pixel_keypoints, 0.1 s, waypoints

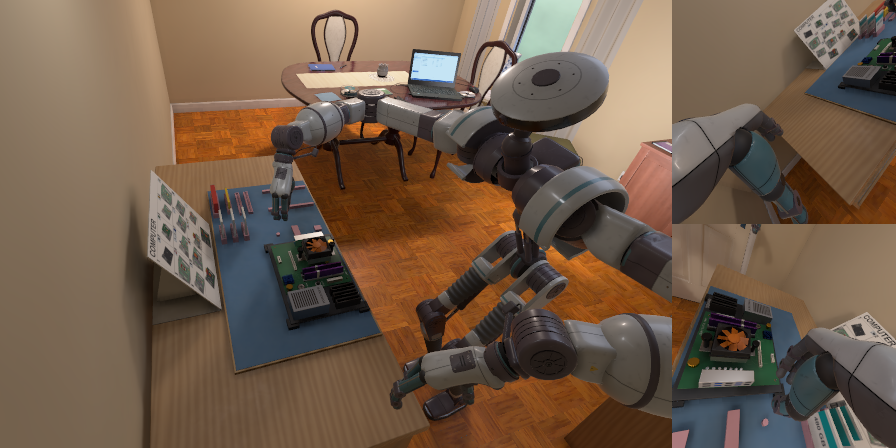R -181 -42 1300, -8 77 63, -19 61 -77, 29, tips 22 31 153, 34 81 155, 9 81 155. L 193 340 744, -8 78 62, 100 7 4, 119, tips 22 14 152, 30 -130 154, 6 -130 154. Base. Camera 949, 9 -77 -63

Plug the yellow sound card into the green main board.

R440430511442468508438478515t500507500i500498500m500497500 L612705500630756500561752500 B500500500
